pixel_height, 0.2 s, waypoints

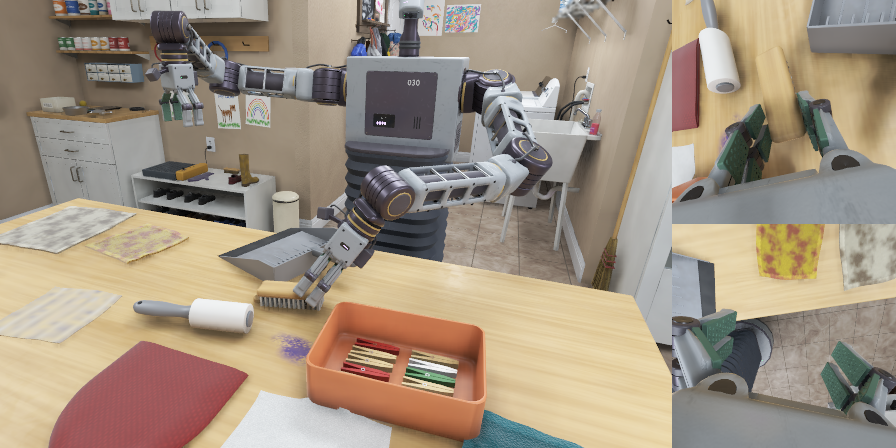R -403 179 1130, 0 100 1, -69 0 73, 112. L -40 416 695, -57 82 -2, 22 18 96, 45. Camera 464, 0 38 93, 100 -1 0

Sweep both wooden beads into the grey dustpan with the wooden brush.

R182122285500500500501 L312280060500500500491
